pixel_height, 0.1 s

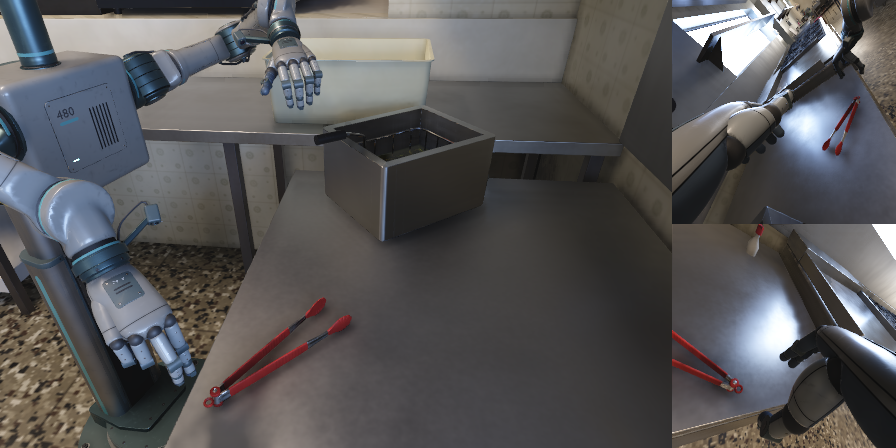R -232 461 396, 7 100 1, 69 -4 -72, 69, tips 15 6 122, 23 89 123, 6 89 123, -9 31 78, -19 33 70. L -88 273 832, 14 95 -28, -21 31 93, 0, tips 64 -96 80, 23 -82 109, 5 -86 115, -13 -80 110, -32 -71 96. Camera 592, -1 55 84, 100 2 0

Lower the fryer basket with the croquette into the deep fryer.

done
